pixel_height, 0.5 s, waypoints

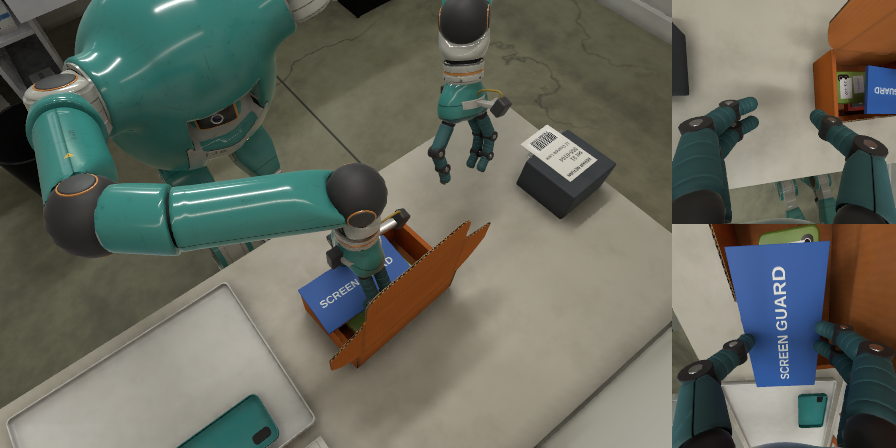R 0 689 308, 0 100 0, 57 0 -82, 64, tips 0 -41 145, 12 41 147, -12 41 147. L 179 657 493, 7 87 -49, -81 -23 -53, 56, tips 0 37 145, 12 -36 147, -12 -36 147. Base. Camera 794, -4 86 51, 100 5 0

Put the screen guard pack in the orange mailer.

R372268105500490499485t500523495i500482497m500482497 L460167136500500500501t500500500i500500500m500500500 B500500500
